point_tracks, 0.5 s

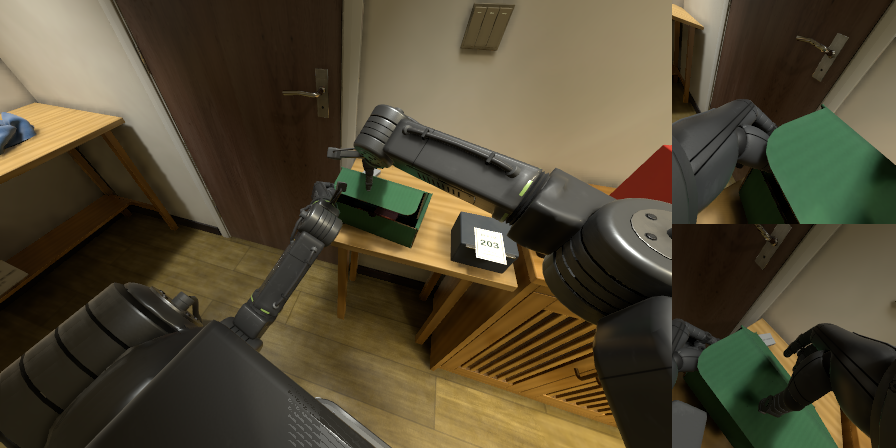R 79 -115 565, 3 55 84, 16 -83 53, 41, tips 12 3 105, 12 76 105, 5 36 62, -9 34 56, -18 33 50. L 10 -96 657, 63 -23 74, 73 50 -46, 0, tips 13 -33 104, 14 -42 105, 6 -38 53, -9 -36 47, -18 -35 43. Base. Camera 508, 0 -68 -73
0: (374.6, 128.0, 0.464)
1: (367.9, 183.0, 0.548)
2: (370.3, 164.0, 0.581)
3: (0.012, 0.003, 0.105)
4: (0.012, 0.076, 0.105)
5: (0.005, 0.036, 0.062)
6: (-0.009, 0.034, 0.056)
7: (-0.018, 0.033, 0.050)
10: (307.1, 193.6, 0.568)
11: (341.5, 188.9, 0.653)
12: (336.0, 185.7, 0.662)
13: (0.013, -0.033, 0.104)
14: (0.014, -0.042, 0.105)
15: (0.006, -0.038, 0.053)
16: (-0.009, -0.036, 0.047)
17: (-0.018, -0.035, 0.043)
base: (0.000, 0.000, 0.000)

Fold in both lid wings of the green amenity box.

0: (369.8, 135.0, 0.474)
1: (363.0, 189.1, 0.555)
2: (368.9, 170.3, 0.589)
3: (0.012, 0.001, 0.105)
4: (0.012, 0.078, 0.105)
10: (307.1, 193.6, 0.569)
11: (341.6, 189.1, 0.653)
12: (336.1, 185.9, 0.663)
13: (0.013, -0.032, 0.104)
14: (0.014, -0.043, 0.105)
16: (-0.009, -0.035, 0.047)
17: (-0.018, -0.034, 0.044)
